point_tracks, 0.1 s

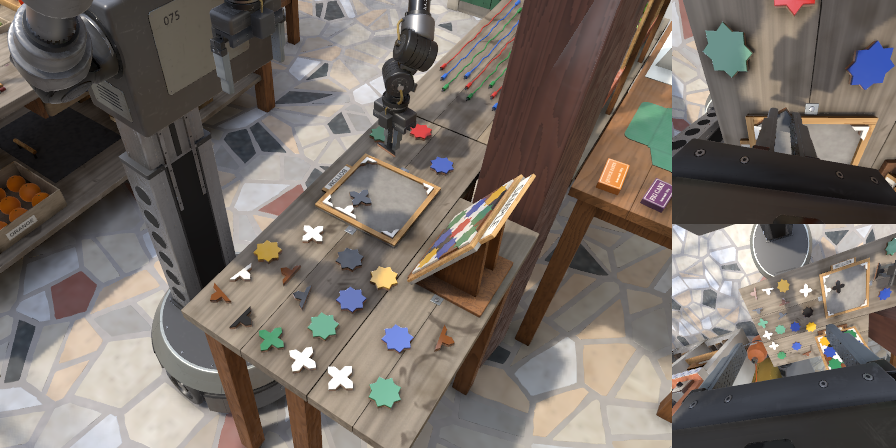R -138 -260 960, 0 66 75, 63 -58 51, 110. L 152 -219 1542, 1 66 75, 68 55 -49, 18. Base. Camera 1879, 0 -66 -75
0: (244.4, -0.2, 0.870)
1: (224.6, 85.9, 0.926)
2: (279.3, 51.6, 0.993)
10: (394.3, 105.5, 1.452)
11: (396.4, 145.3, 1.533)
12: (386.1, 138.5, 1.552)
base: (0.000, 0.000, 0.000)

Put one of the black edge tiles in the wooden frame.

0: (244.5, 0.1, 0.869)
1: (224.7, 86.2, 0.926)
2: (279.4, 51.8, 0.993)
10: (383.7, 110.4, 1.435)
11: (383.0, 150.2, 1.516)
12: (378.6, 143.7, 1.533)
